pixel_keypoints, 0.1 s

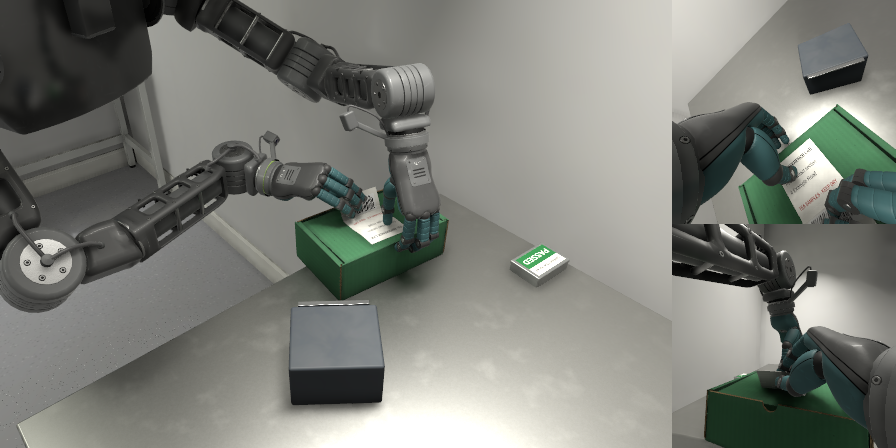R 34 -40 942, 85 44 30, 39 -14 -91, 0, tips 16 41 124, 21 52 125, 4 51 125, -12 47 121. L 96 12 891, -15 62 77, -40 -75 53, 38, tips 15 -20 124, 21 -73 126, 4 -74 125, -12 -74 122. Camera 630, 0 -80 -60

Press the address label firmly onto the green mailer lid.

R458414500t501518493i499489496m501495498r500499500 L577436500549490502567534499t500500500m500500500r500500500
